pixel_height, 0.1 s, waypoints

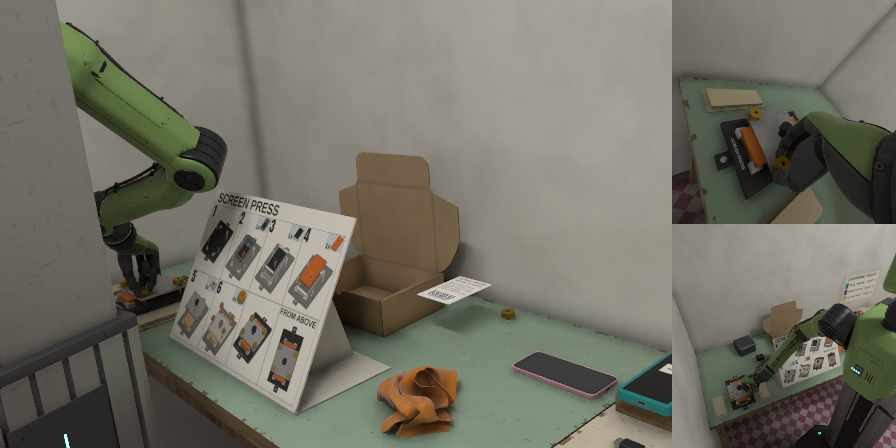R -468 477 1402, -1 100 0, 27 1 96, 17, tips 14 31 124, 24 62 124, 6 63 124, -10 40 59. Base. Camera 528, -3 26 97, 99 10 0

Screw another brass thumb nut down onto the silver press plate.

R141287051499537500486t502519494i499494498m499493497r500501498 B500500500
